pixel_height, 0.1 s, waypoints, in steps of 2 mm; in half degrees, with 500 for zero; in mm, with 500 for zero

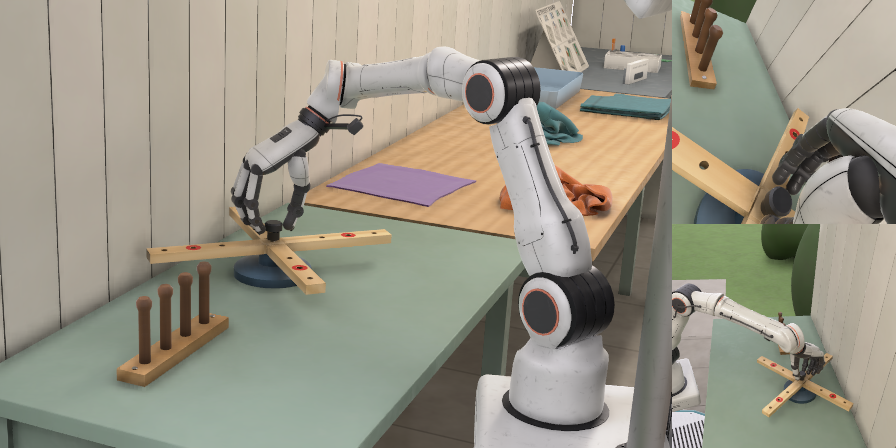R -95 640 2034, -1 100 1, -93 -1 -37, 38, tips 22 37 177, 30 96 178, 6 96 178, -18 96 172, -39 99 155. Camera 1548, 1 30 95, 100 -4 0

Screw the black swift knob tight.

R273221453499441499501t500500500i500501500m500501500r500500500l500500500
